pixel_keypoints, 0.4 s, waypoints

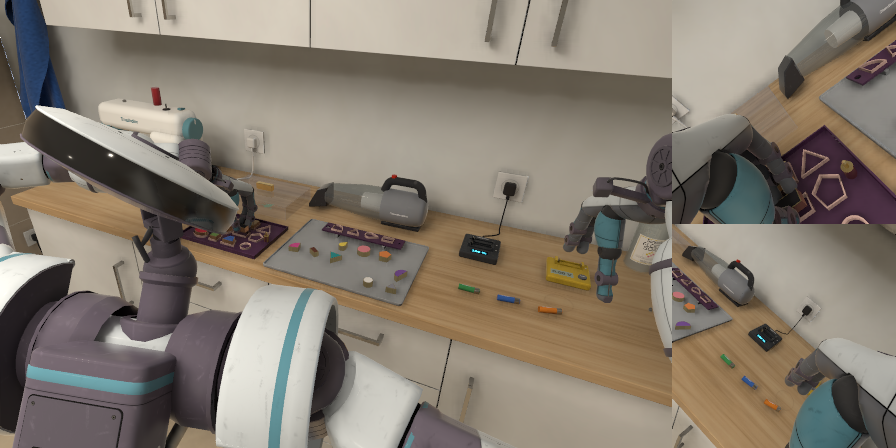R 425 70 716, -3 88 48, 16 -47 87, 119, tips 21 -14 152, 30 130 154, 6 130 155. L -270 -2 1205, -3 86 51, -47 44 -77, 13, tips 22 -41 153, 34 -76 154, 10 -74 155. Base. Camera 623, 3 -88 -48

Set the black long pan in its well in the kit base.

R774464500 L400446504402505508407501500t501484495i499507498m498509497 B500500500
